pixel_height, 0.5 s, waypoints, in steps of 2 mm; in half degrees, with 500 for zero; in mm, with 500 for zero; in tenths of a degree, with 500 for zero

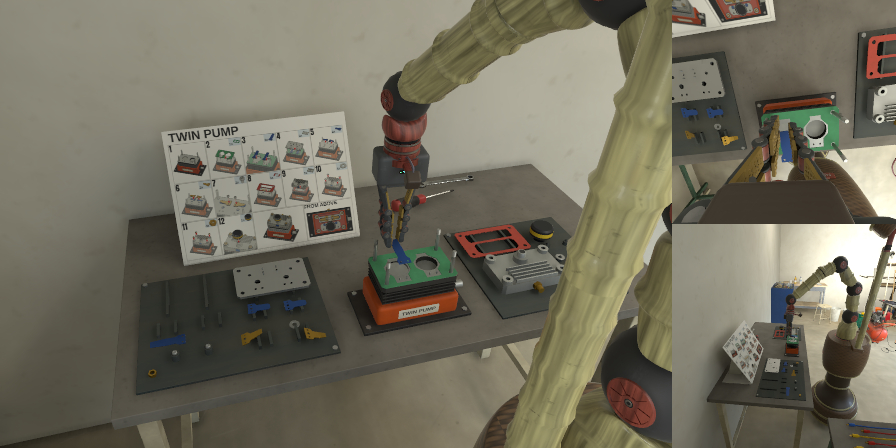R 114 612 819, -1 100 -1, 98 1 18, 14. Base. Camera 1582, 0 59 81, 100 0 0

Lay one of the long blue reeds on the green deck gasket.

R392242472500502499497 B500500500
